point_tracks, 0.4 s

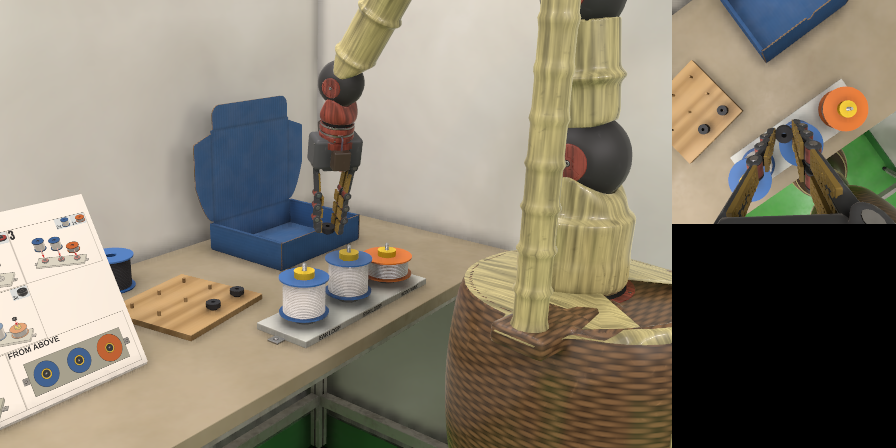R -15 -6 1434, -9 87 48, 95 -7 31, 26. Base. Camera 596, 1 -95 -30
0: (332.4, 163.5, 1.376)
1: (315.7, 220.8, 1.427)
2: (338.2, 219.1, 1.441)
base: (0.000, 0.000, 0.000)

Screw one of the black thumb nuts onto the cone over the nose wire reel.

0: (373.4, 161.1, 1.442)
1: (362.6, 219.3, 1.480)
2: (379.9, 219.0, 1.484)
